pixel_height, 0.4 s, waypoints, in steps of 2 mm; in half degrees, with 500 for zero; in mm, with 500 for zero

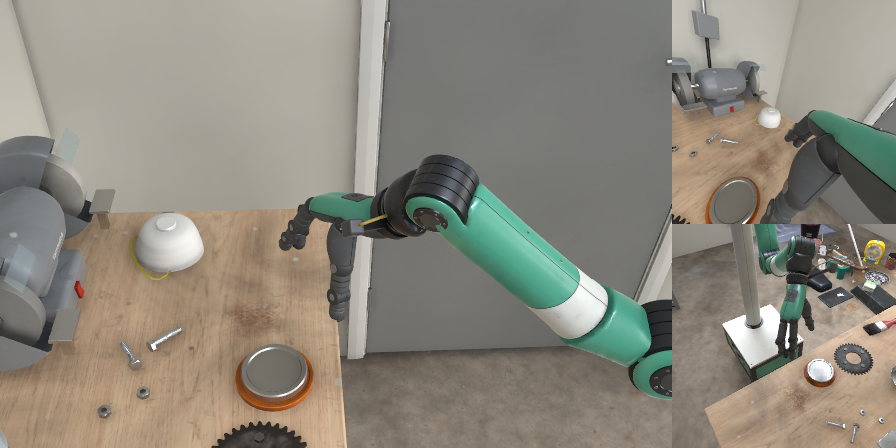R -20 714 727, -30 95 -8, -47 -8 88, 119, tips 21 -14 152, 30 130 154, 6 130 155. Camera 1760, 1 65 76, 100 -2 0

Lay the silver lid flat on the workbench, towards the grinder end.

R296337479492484509500t500501500i500499500
